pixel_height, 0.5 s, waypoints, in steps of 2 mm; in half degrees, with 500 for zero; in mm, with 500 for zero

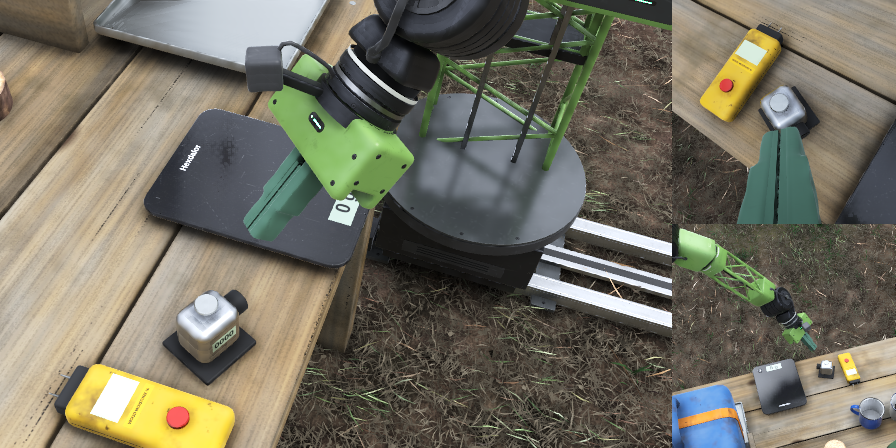R -29 460 374, -54 79 -30, -47 1 88, 0. Camera 1433, 6 76 65, 100 -8 0

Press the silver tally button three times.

R252239484504500496501
